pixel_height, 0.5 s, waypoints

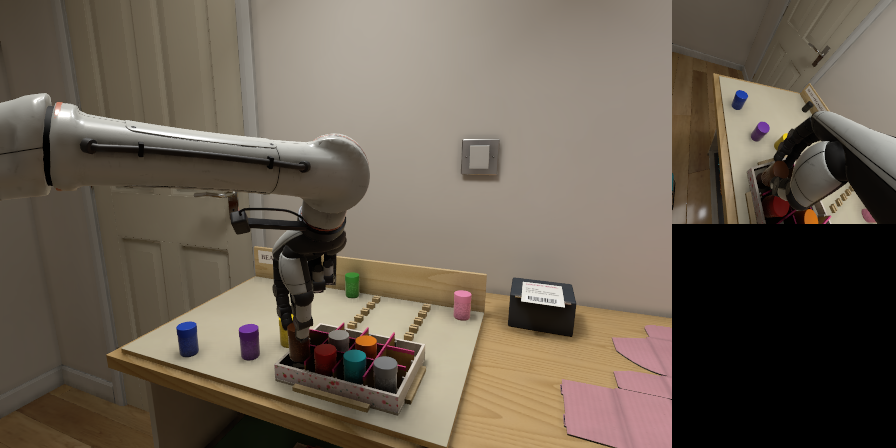R -70 302 611, 0 100 1, -33 -1 94, 25, tips 21 42 176, 34 88 178, 8 89 178, -14 61 79, -31 60 72. Base. Camera 410, -1 22 98, 100 2 0

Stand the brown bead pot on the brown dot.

R297339078500500499486t503527492i498485495m500488495r500500500l500500499 B500500500
